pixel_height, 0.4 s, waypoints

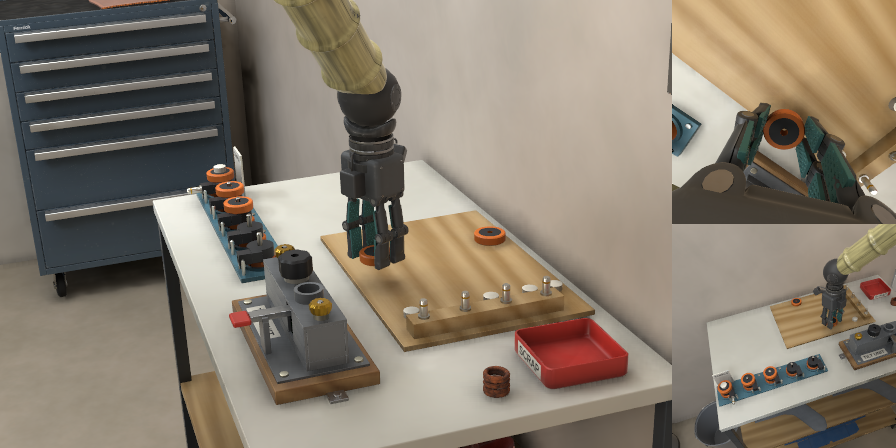R 24 620 1425, 0 100 0, 65 0 -76, 46. Camera 686, -2 38 93, 100 6 0

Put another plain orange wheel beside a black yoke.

R304199100500531501490
